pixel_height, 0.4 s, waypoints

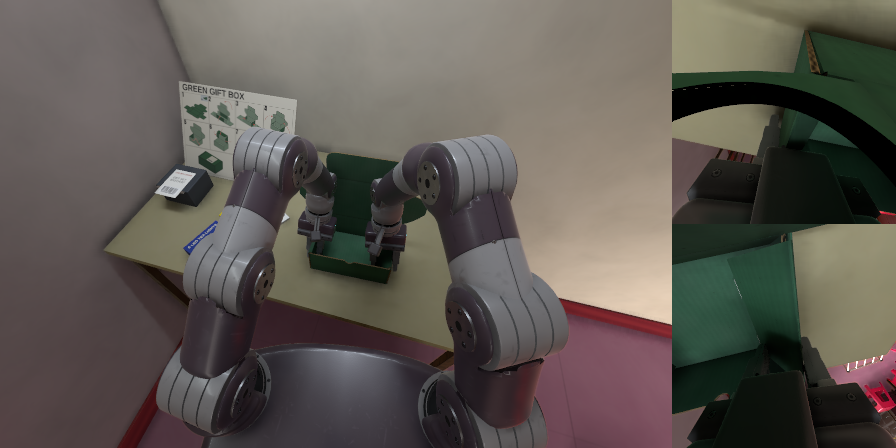R 129 653 365, 7 97 -24, 97 -13 -21, 46. L -62 687 419, -12 95 -27, 97 5 -23, 16. Base. Head 6 53. Camera 711, 0 80 61, 100 0 0

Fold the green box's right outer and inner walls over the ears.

R382262053500500500487 L315254017498499503496 B500500500
